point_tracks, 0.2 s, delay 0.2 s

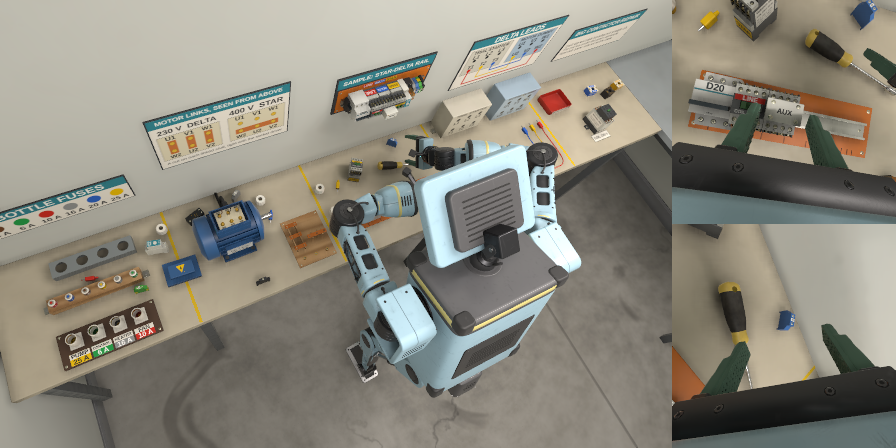R 281 -291 1741, -47 -30 83, -5 -93 -37, 86. L 238 -119 1668, -33 -9 94, 89 -35 28, 55. Base. Camera 1560, 14 -39 -91
0: (427.4, 153.4, 1.642)
1: (407.5, 161.4, 1.761)
2: (407.6, 134.4, 1.722)
10: (415.0, 191.8, 1.556)
11: (407.5, 187.6, 1.679)
12: (390.3, 194.2, 1.658)
base: (0.000, 0.000, 0.000)

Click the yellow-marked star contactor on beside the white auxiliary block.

0: (409.1, 153.7, 1.642)
1: (382.0, 169.9, 1.723)
2: (385.6, 143.3, 1.734)
10: (406.1, 196.3, 1.504)
11: (400.8, 192.4, 1.628)
12: (381.7, 194.2, 1.607)
